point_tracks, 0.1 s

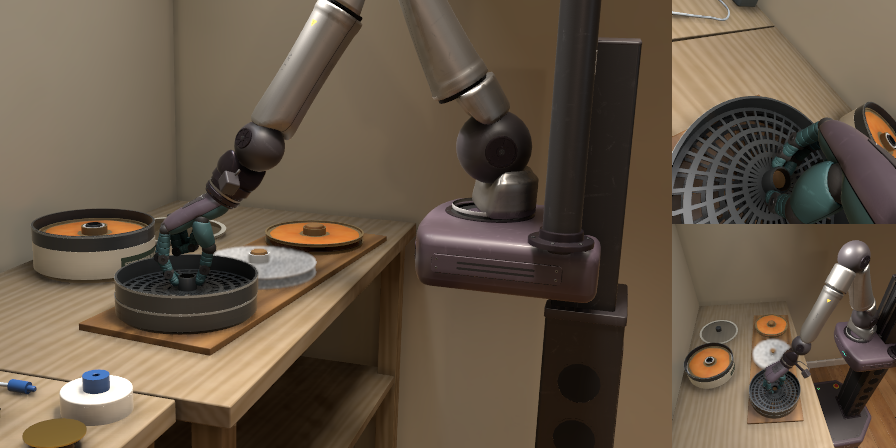R -234 82 1398, -2 97 24, -100 -4 7, 22, tips 15 26 125, 24 63 126, 6 63 126, -10 40 60, -21 39 55. Base. Camera 1344, 2 -97 -24
0: (183.5, 200.5, 1.370)
1: (198.4, 276.1, 1.397)
2: (171.9, 275.0, 1.400)
3: (0.015, 0.026, 0.125)
4: (0.024, 0.063, 0.126)
5: (0.006, 0.063, 0.126)
6: (-0.010, 0.040, 0.060)
7: (-0.021, 0.039, 0.055)
base: (0.000, 0.000, 0.000)

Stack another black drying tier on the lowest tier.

0: (182.6, 195.2, 1.368)
1: (192.9, 270.8, 1.396)
2: (175.4, 270.1, 1.398)
3: (0.016, 0.043, 0.120)
4: (0.022, 0.055, 0.123)
5: (0.006, 0.054, 0.122)
6: (-0.010, 0.041, 0.057)
7: (-0.021, 0.039, 0.053)
